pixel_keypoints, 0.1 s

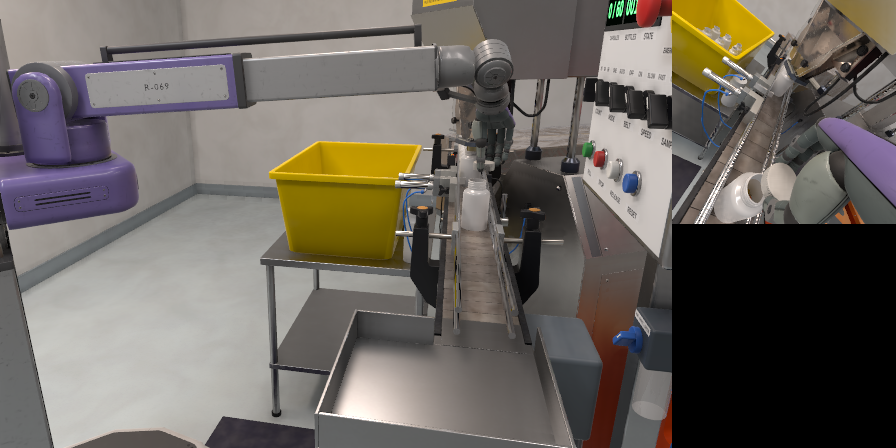R 307 -129 1122, 0 95 31, 38 -29 88, 35, tips 14 21 122, 21 70 123, 4 71 123, -12 65 119, -28 67 107. Camera 373, 0 -95 -31

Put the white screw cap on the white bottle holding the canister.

R647323501640412507643407495t502528491i500482496m500488496r500501500l500501500
